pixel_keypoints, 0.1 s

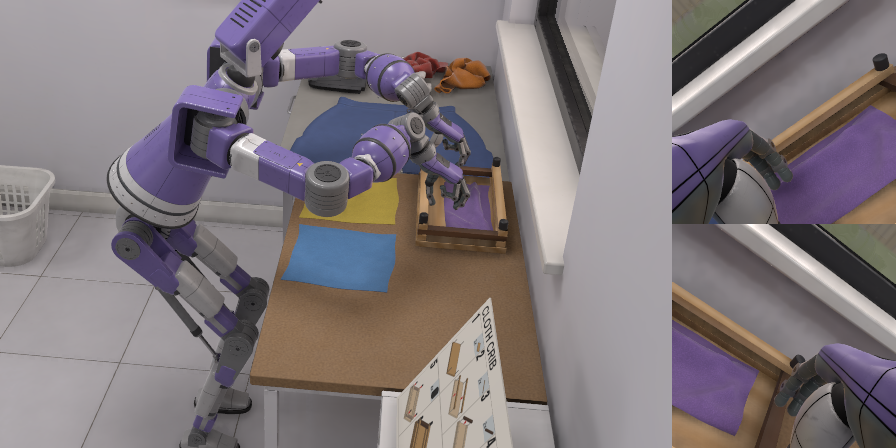R 268 -55 2149, -1 85 53, 99 9 -13, 43, tips 15 18 124, 24 76 126, 6 75 125, -10 41 66. L 293 -161 2318, -2 85 53, -99 -7 7, 47, tips 15 -16 124, 24 -77 125, 7 -78 125, -10 -40 66. Base. Camera 1209, 3 -85 -53

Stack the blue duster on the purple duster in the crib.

R599409485583474485606476486t500503500i500498500m500499500r500500500 L602354486588415487608417487t500492500i500505500m500505500r500500500 B500500500
